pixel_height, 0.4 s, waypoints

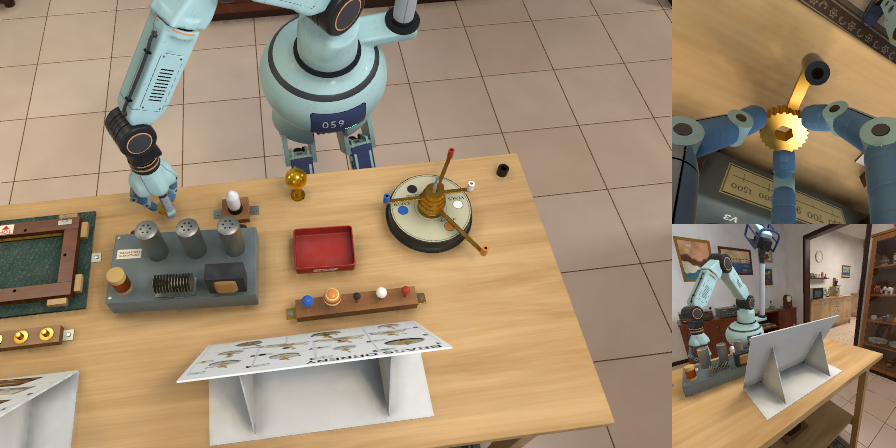R -385 1085 716, -1 100 0, 100 1 9, 29, tips 0 -23 145, 20 11 145, -19 11 145. Base. Camera 1128, 0 85 52, 100 0 0

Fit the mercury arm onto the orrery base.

R180186115500494500485t500514494i482489490m519489490
